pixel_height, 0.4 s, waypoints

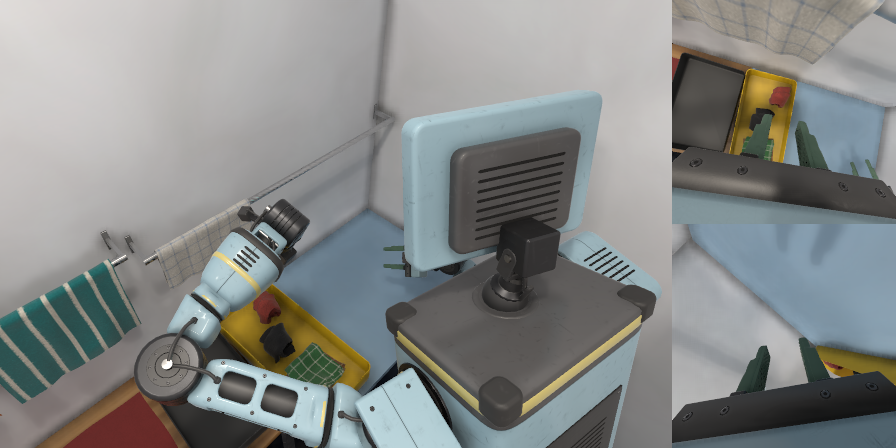R 181 962 845, -74 51 44, 1 66 -75, 40. L -136 735 642, -26 89 37, 68 -11 73, 33. Base. Camera 1099, 2 70 72, 100 -2 0

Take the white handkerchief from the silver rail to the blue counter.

R387256137 L257224432523458479500 B500500500
